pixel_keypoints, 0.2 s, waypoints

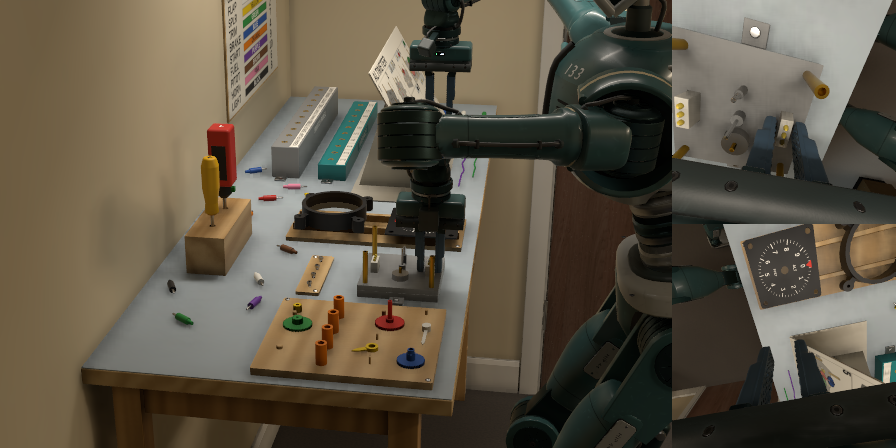R 193 -217 2080, 2 92 39, -99 -5 16, 24. L 158 67 1884, 1 93 38, 99 5 -16, 19. Base. Camera 809, -1 -92 -38

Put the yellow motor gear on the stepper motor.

R603230500 L592443495 B500500500
